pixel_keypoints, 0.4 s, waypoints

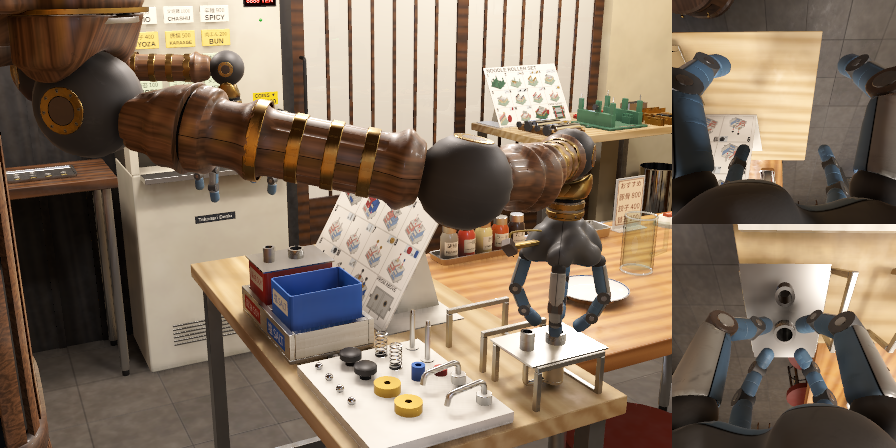R 374 160 1295, 2 96 29, 35 -27 90, 50, tips 0 -34 179, 35 0 179, 0 35 179, -35 0 179. L -246 -94 1872, 3 96 28, -93 -7 35, 176, tips 0 98 179, 97 0 179, 0 -98 179, -98 0 179. Base. Camera 639, -2 -96 -29

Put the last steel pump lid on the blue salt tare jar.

R722559505716671504719644507t500500500i500500500m500500500r500500500 L396369500363438501436445499t500500500i500500500m501499500r500501500 B500500500
